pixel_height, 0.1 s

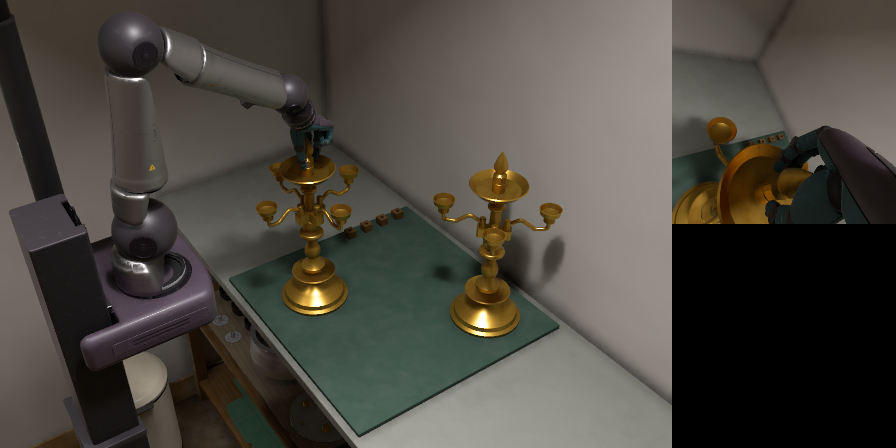R -86 860 1424, 0 100 -1, 33 1 94, 30, tips 14 24 124, 24 69 125, 7 69 126, -10 40 64, -21 39 58. Base. Camera 1258, -2 59 81, 100 3 0

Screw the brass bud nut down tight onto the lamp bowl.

R306157400501438501499t500500500i500500500m500500500r500500501l500500501 B500500500
